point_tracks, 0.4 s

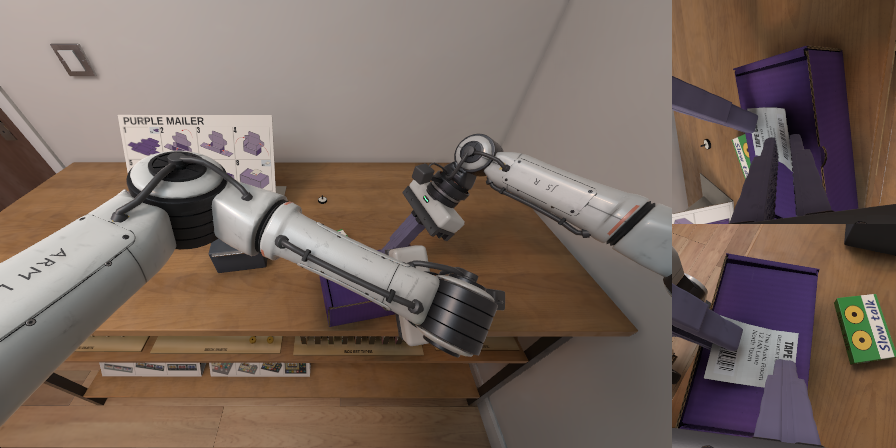R 112 66 569, -50 70 52, -20 -67 71, 0. L 99 110 511, -7 9 99, 15 99 -8, 14. Base. Head 6 43. Camera 527, 0 -73 -68
0: (422.6, 213.8, 0.507)
1: (387.6, 256.3, 0.562)
2: (384.5, 249.4, 0.576)
10: (405.6, 289.0, 0.392)
11: (386.5, 287.6, 0.510)
12: (383.6, 270.2, 0.512)
base: (0.000, 0.000, 0.000)
head: (0.101, 0.749)

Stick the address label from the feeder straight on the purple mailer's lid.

0: (421.3, 217.0, 0.513)
1: (387.1, 259.0, 0.568)
2: (384.0, 252.2, 0.582)
10: (411.6, 291.7, 0.366)
11: (390.0, 289.6, 0.484)
12: (387.0, 271.3, 0.487)
